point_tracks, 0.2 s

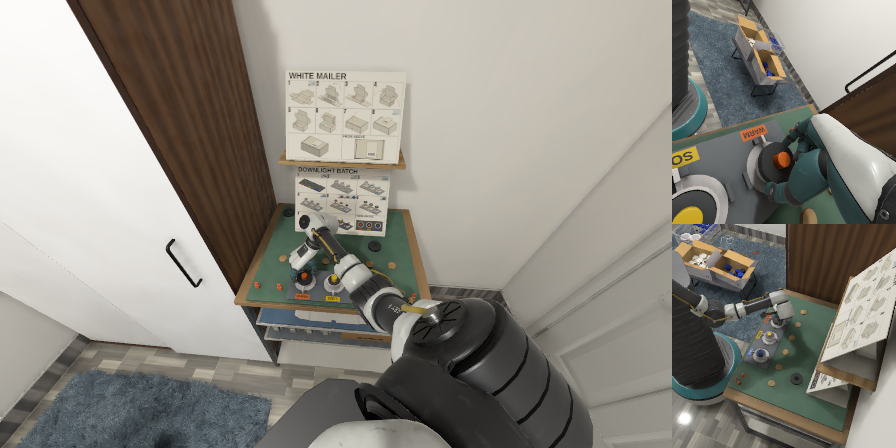R -117 192 827, 0 74 67, -86 34 -38, 37, tips 15 10 125, 15 82 126, 7 44 74, -10 40 66, -21 39 59. Base. Head -43 42. Camera 754, 0 -74 -67
0: (299.8, 254.0, 0.747)
1: (310.3, 271.8, 0.838)
2: (296.1, 278.5, 0.816)
3: (0.015, 0.010, 0.125)
4: (0.015, 0.082, 0.126)
5: (0.007, 0.044, 0.074)
6: (-0.010, 0.040, 0.066)
7: (-0.021, 0.039, 0.059)
base: (0.000, 0.000, 0.000)
head: (-0.749, 0.732)

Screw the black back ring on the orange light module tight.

0: (299.9, 254.2, 0.746)
1: (309.0, 275.1, 0.827)
2: (297.9, 275.4, 0.826)
3: (0.015, 0.017, 0.124)
4: (0.015, 0.073, 0.125)
5: (0.007, 0.044, 0.072)
6: (-0.010, 0.040, 0.064)
7: (-0.021, 0.039, 0.057)
